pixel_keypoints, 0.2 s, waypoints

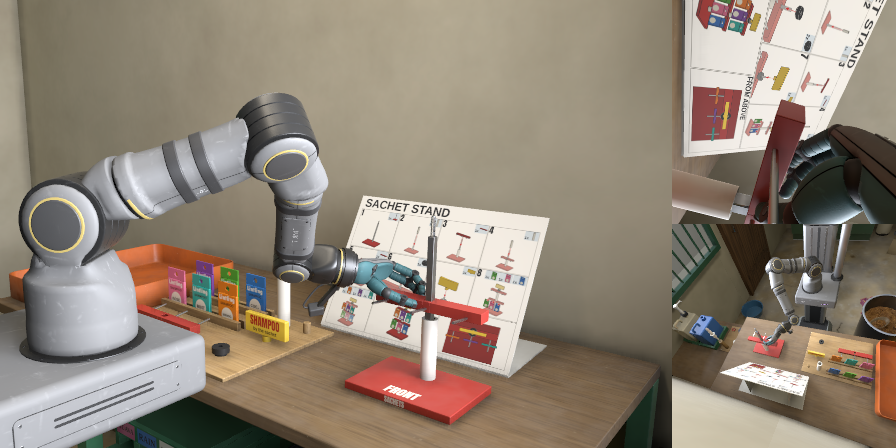R 133 122 1100, 80 53 -28, 52 -41 75, 18, tips 14 24 105, 19 58 105, 4 51 104. Base. Camera 481, 1 -98 -19

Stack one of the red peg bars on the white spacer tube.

R520560502575623507580613497t502516495i499486496m500500500 B500499500
